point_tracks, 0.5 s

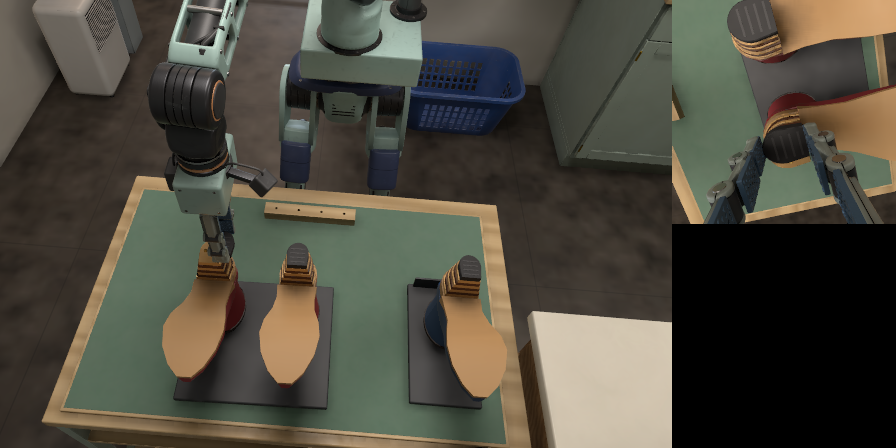R -175 21 787, -5 57 82, -5 82 -58, 41. Base. Camera 932, 5 -58 -82
0: (209.9, 187.9, 0.689)
1: (225.1, 220.7, 0.805)
2: (218.2, 253.7, 0.769)
base: (0.000, 0.000, 0.000)

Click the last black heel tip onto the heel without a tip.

0: (194.8, 190.9, 0.696)
1: (211.5, 226.0, 0.808)
2: (205.4, 252.7, 0.780)
